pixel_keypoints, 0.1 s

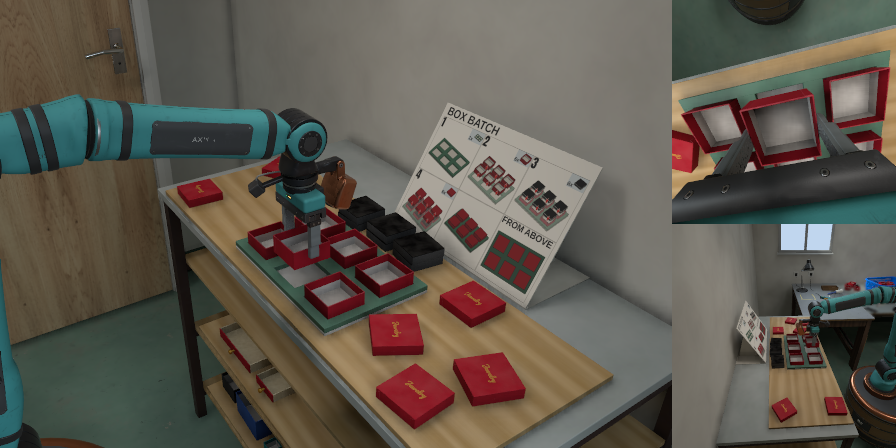R -69 34 1293, 0 87 50, -56 -42 72, 81. Camera 780, 0 -86 -50

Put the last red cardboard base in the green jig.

R463449504477546505453515502
